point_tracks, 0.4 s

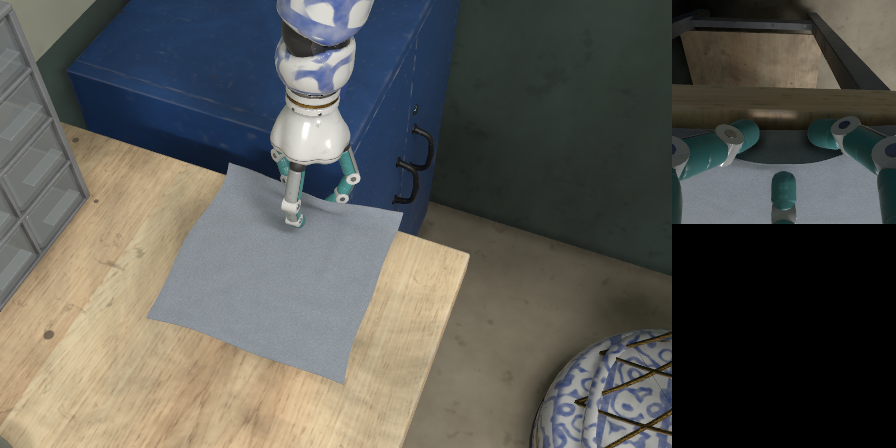R -36 -26 942, -7 72 69, 64 56 -53, 38, tips 0 -27 146, 23 13 147, -24 13 147. Camera 760, 0 -60 -80
0: (310.2, 123.6, 0.860)
1: (291.9, 189.4, 0.958)
2: (320.9, 214.9, 0.927)
3: (0.000, -0.027, 0.146)
4: (0.023, 0.013, 0.147)
5: (-0.024, 0.013, 0.147)

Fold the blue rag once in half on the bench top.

0: (310.2, 123.7, 0.860)
1: (295.7, 192.9, 0.954)
2: (316.8, 211.4, 0.931)
3: (0.000, -0.019, 0.146)
4: (0.016, 0.009, 0.147)
5: (-0.016, 0.009, 0.147)
